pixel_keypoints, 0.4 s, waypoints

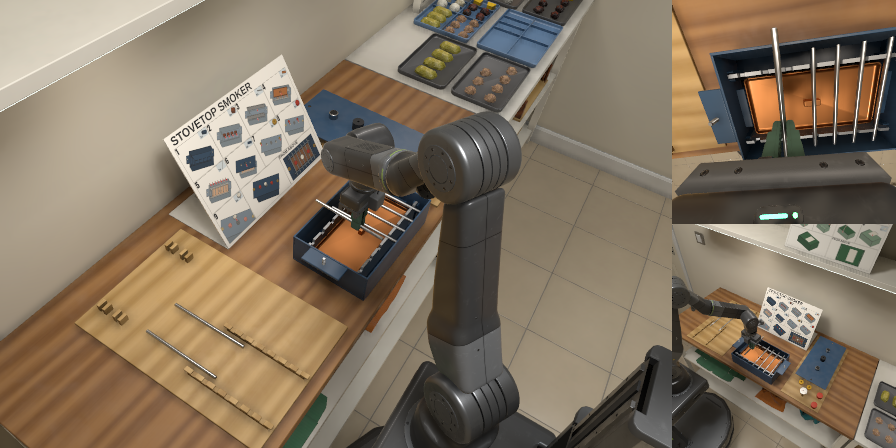R 49 -4 1218, -8 66 75, 59 -58 57, 7. Base. Camera 1036, 7 -66 -75

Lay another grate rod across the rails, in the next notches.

R536446517528505517532498514 B500500500
